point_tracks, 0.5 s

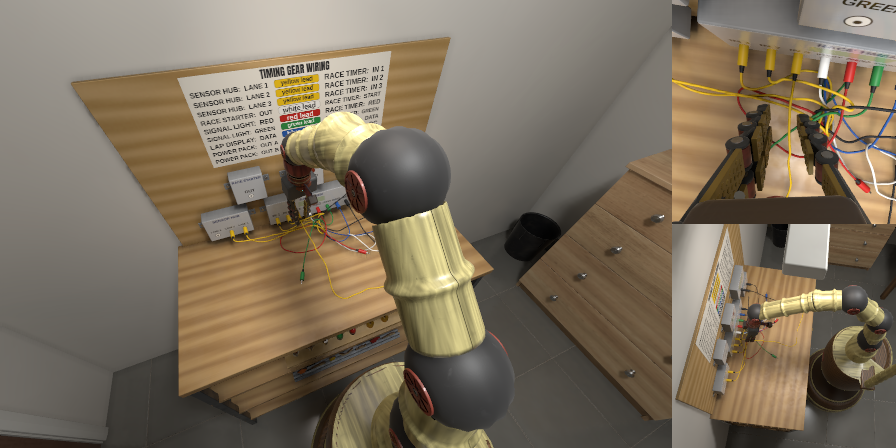R -117 -31 883, -9 55 83, 84 -41 36, 29. Base. Head -22 48. Camera 778, 0 -67 -74
0: (298.7, 189.9, 0.784)
1: (293.1, 216.6, 0.874)
2: (306.1, 210.8, 0.892)
base: (0.000, 0.000, 0.000)
head: (-0.378, 0.835)

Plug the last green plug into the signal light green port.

0: (301.2, 199.2, 0.758)
1: (297.9, 231.5, 0.834)
2: (303.3, 220.4, 0.865)
head: (-0.376, 0.835)
